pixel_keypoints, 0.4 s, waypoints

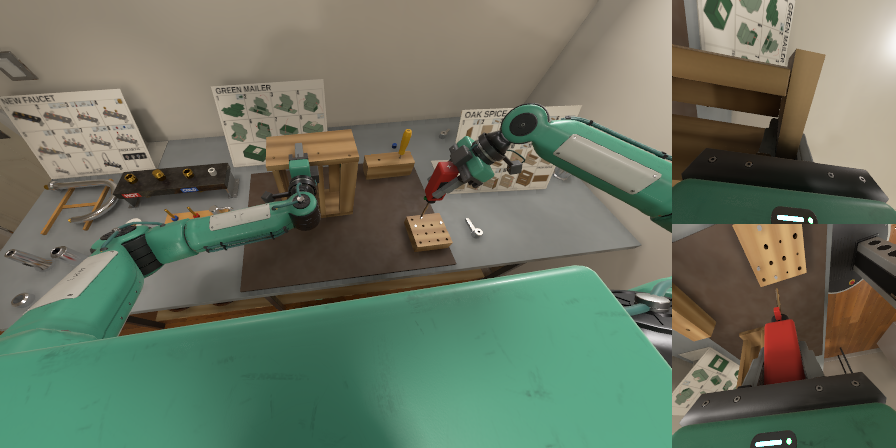R 262 -100 589, -51 47 72, 3 85 -53, 42. L -103 -204 630, -14 -84 52, 0 -52 -85, 18. Base. Head -9 58. Camera 706, 0 -52 -85

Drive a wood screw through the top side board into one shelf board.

R633414563591445549595467561 L466438500463385510464394486 B500500500
